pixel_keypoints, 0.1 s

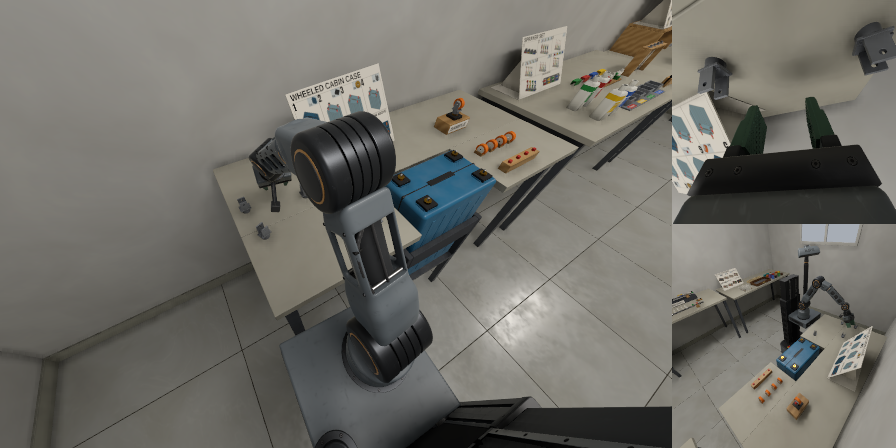R -193 -134 751, -19 12 98, -94 27 -21, 50. Base. Head -27 52. Camera 609, 0 -62 -79

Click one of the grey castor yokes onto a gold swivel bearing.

R417420488432436491410446485 B500500500 E501500
